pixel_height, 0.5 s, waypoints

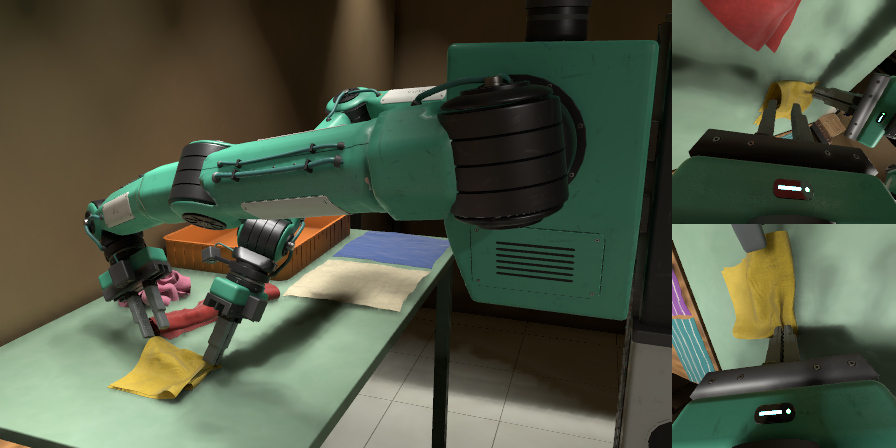R -199 467 951, -40 87 -30, 33 44 83, 2. L -303 437 1000, 42 76 -50, 84 -53 -10, 22. Base. Camera 489, 0 26 97, 100 1 0

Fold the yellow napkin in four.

R212355022500500500501 L145304092500501500508 B500500500
